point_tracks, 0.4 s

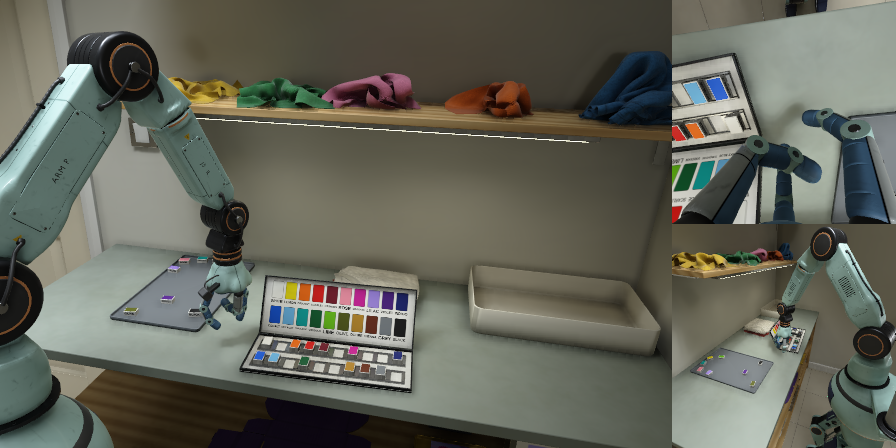R -229 216 1089, -1 94 35, -65 -28 71, 45, tips 0 28 102, 27 16 146, -27 16 147. Base. Camera 1476, 2 -93 -36
0: (227.7, 272.0, 1.047)
1: (238.7, 327.4, 1.066)
2: (223.7, 315.0, 1.112)
3: (0.000, 0.028, 0.102)
4: (0.027, 0.016, 0.146)
5: (-0.027, 0.016, 0.147)
base: (0.000, 0.000, 0.000)

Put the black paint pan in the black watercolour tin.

0: (205.7, 265.0, 1.075)
1: (212.1, 320.3, 1.089)
2: (206.9, 306.3, 1.145)
4: (0.027, 0.017, 0.146)
